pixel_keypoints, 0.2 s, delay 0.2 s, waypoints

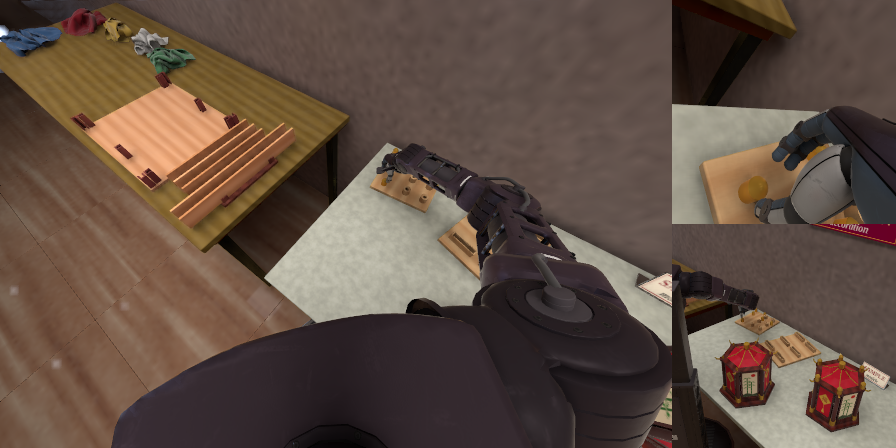R 181 -175 798, 0 47 88, -8 -88 47, 34, tips 12 16 105, 20 62 105, 5 63 105, -9 34 55, -18 33 50. Base. Camera 691, 0 -47 -88

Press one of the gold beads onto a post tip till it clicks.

R555397535549439535547427526t500507500i500492500m500494500r500500500l500500500 B500500500
